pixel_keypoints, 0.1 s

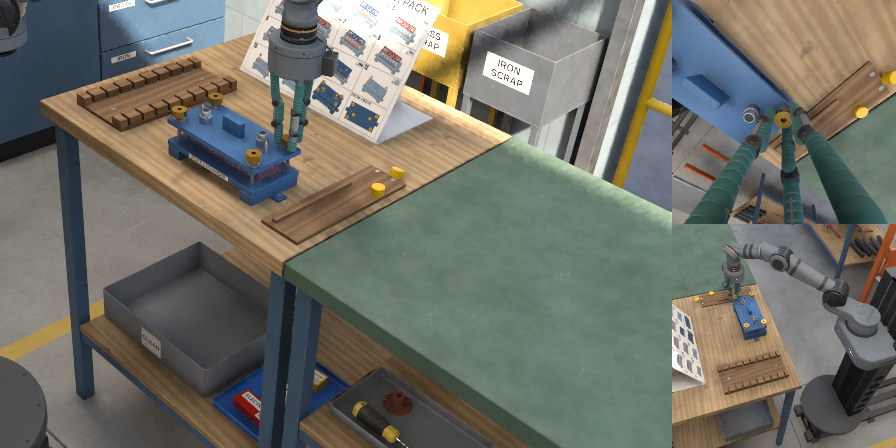R -85 -158 1720, -10 82 56, 71 -34 62, 28. Base. Camera 1812, 10 -82 -57

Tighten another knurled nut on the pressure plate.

R458282500443371505464368496 B500500500
